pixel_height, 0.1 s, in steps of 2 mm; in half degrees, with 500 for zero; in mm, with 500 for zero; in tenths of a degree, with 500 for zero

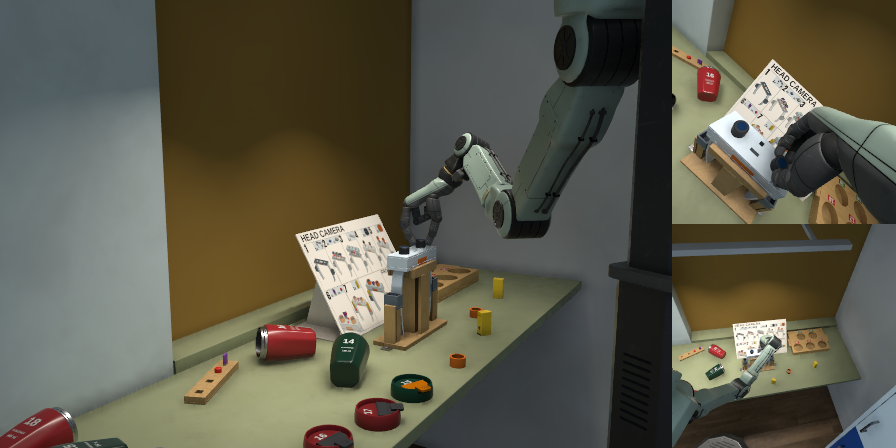R 219 302 1664, 0 100 0, -91 0 41, 19, tips 19 37 149, 31 75 150, 8 75 149, -14 51 67. Base. Camera 1327, 0 16 99, 100 1 0

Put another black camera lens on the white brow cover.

R420238512500540500485t503510498i499495499m500496499r500499501 B500500500
